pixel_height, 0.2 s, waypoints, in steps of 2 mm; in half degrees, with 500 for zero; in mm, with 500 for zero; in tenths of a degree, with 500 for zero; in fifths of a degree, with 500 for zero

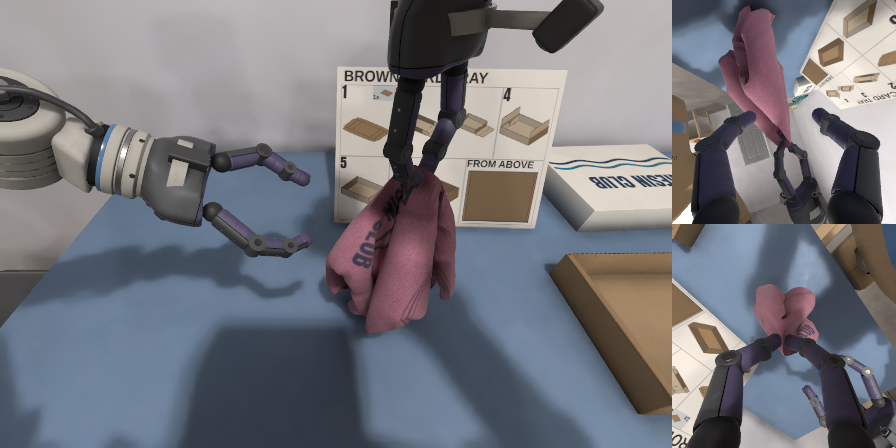R 82 165 235, 7 100 -6, -72 1 -70, 0, tips 0 -10 144, 0 7 144. L -42 222 247, 85 49 19, -6 -28 96, 66, tips 0 42 146, 0 -41 146. Base. Head 0 45. Camera 1244, 0 71 70, 100 0 0

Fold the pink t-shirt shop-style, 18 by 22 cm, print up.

R421171540500513500499t500527483i500462472 L300208509504499501501t500500500i500500500 B500500500
